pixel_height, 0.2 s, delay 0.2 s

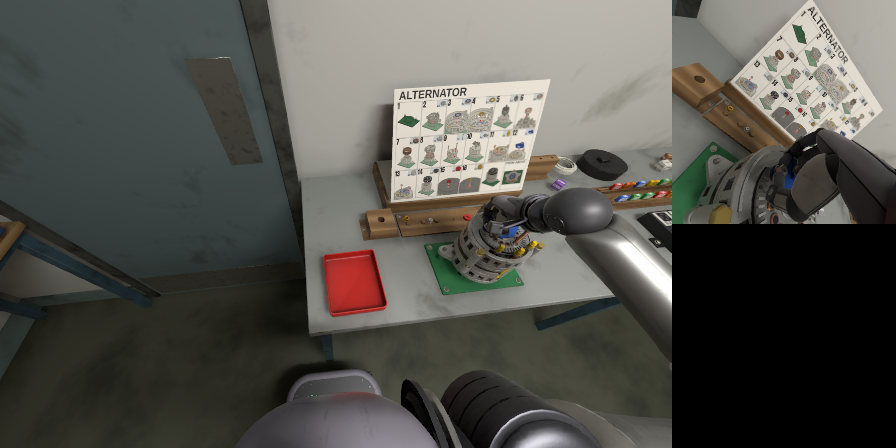R 336 446 311, 1 100 0, 10 0 99, 3, tips 13 27 90, 16 49 92, 5 37 56, -8 34 50. Base. Head -6 54. Camera 613, 0 81 58, 100 0 0

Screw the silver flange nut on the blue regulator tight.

R485226166499383500506t500496500i501503500m500500501r500500500 B500500500
